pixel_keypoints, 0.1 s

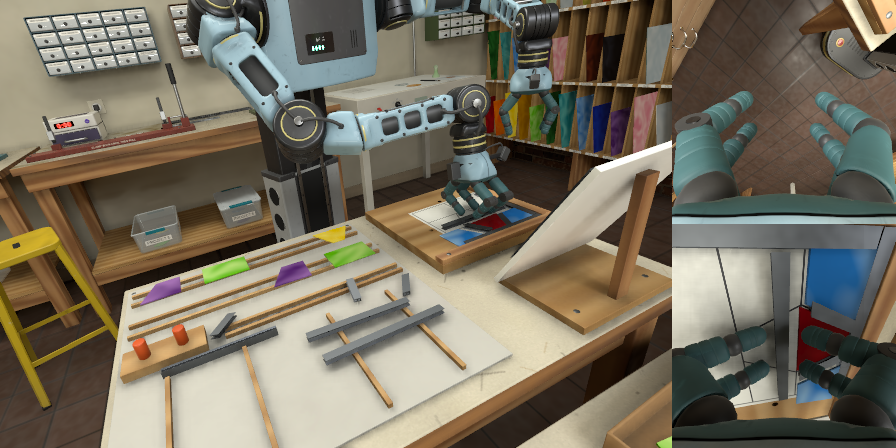R 281 -11 733, 20 94 28, 38 19 -90, 27, tips 19 -22 109, 19 22 109, -19 22 109, -19 -22 109. L 452 -230 872, 13 89 43, -93 -4 37, 58, tips 19 37 131, 19 -37 131, -19 -37 131, -19 37 131. Base. Camera 1211, -13 -89 -43

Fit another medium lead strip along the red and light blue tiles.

R635404488633491486654496476t500500500i500500500m500500500r500500500 L693274500t500499500i500500500m500500500r500500500 B500500500
